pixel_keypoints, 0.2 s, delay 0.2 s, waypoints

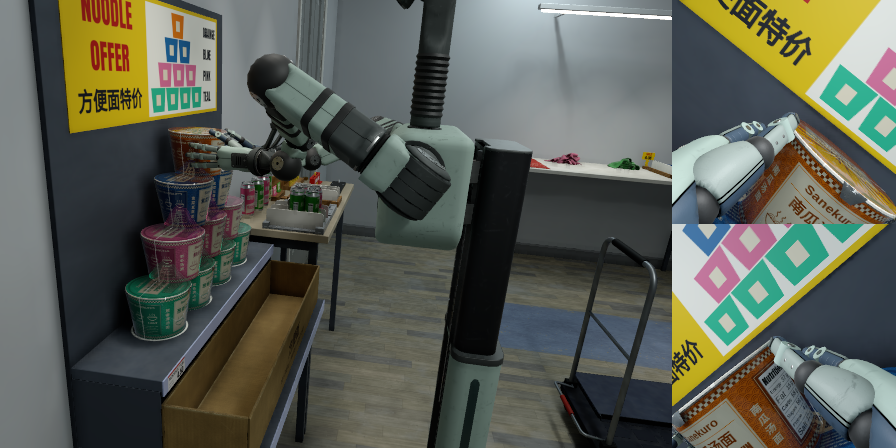R -276 -192 1282, -26 22 -94, -95 -23 21, 36, tips 58 74 73, 28 118 84, 5 127 88, -19 120 84. L -271 -181 1185, -42 -27 87, 91 -9 41, 37, tips 58 -73 73, 28 -119 83, 5 -127 88, -19 -120 84. Base. Camera 773, 7 -95 -29

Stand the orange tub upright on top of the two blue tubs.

R415349486407354484385347486t499500500i500500499m500500500r500500500 L401353480403345484376346481t499499500i500500500r500500500 B500500500
